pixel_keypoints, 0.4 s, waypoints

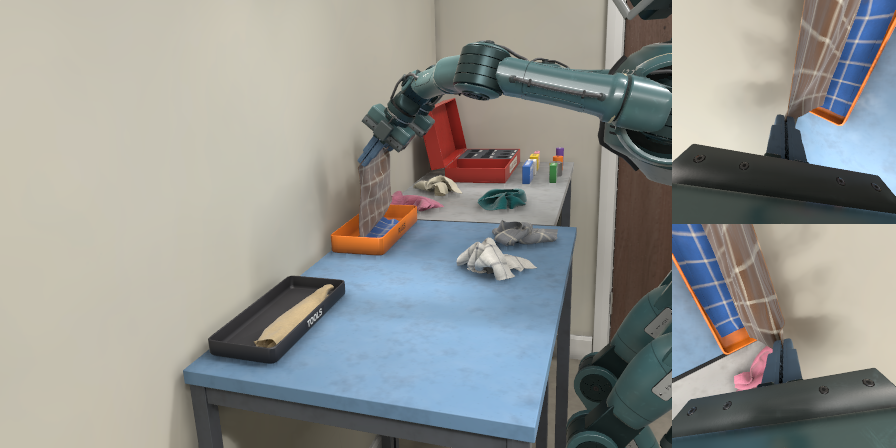R 142 -207 1694, -52 72 46, -76 -64 13, 2. L 67 -150 1496, -54 70 47, 74 66 -12, 2. Base. Camera 499, -7 -96 -28

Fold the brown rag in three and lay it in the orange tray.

R586342500564400500560396500 L567361500541425499536419499 B500500500
